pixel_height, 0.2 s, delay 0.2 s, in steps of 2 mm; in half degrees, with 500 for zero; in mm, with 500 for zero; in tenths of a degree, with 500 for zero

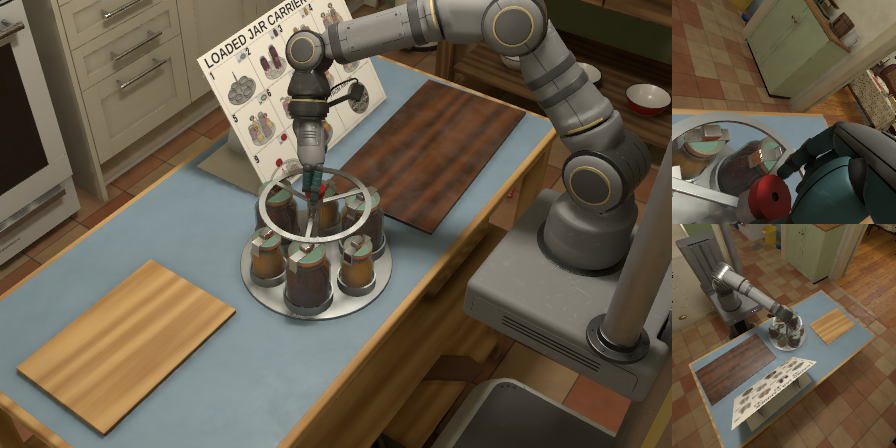R -33 841 971, -1 100 0, -5 0 -100, 26, tips 13 12 104, 13 66 106, 5 37 62. Base. Camera 1816, 0 69 73, 100 0 0

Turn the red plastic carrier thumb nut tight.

R314188486500426499499t500500500i500500500m500500499
